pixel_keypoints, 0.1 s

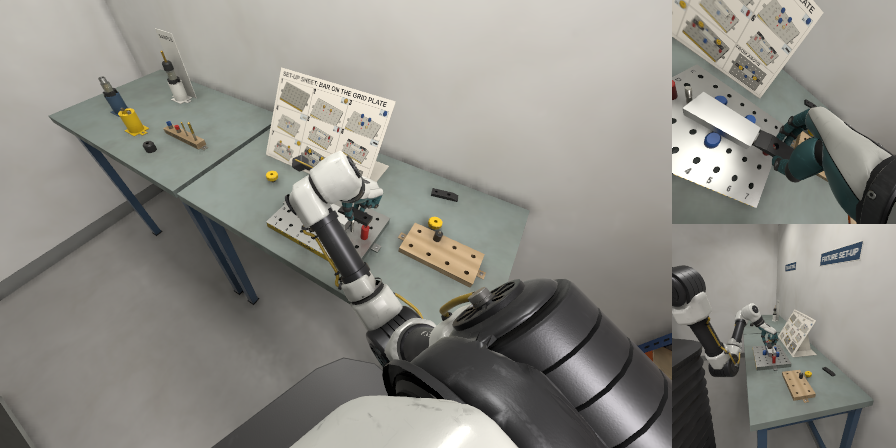R 47 -30 711, 0 64 77, 56 -64 53, 22, tips 15 29 124, 24 66 125, 6 66 125, -10 43 56, -22 42 51. Base. Head -35 50. Camera 679, 0 -63 -77

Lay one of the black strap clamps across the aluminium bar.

R521425500516486505521475494t503523492i498487496m500489496r499500500l500500500 B509502500
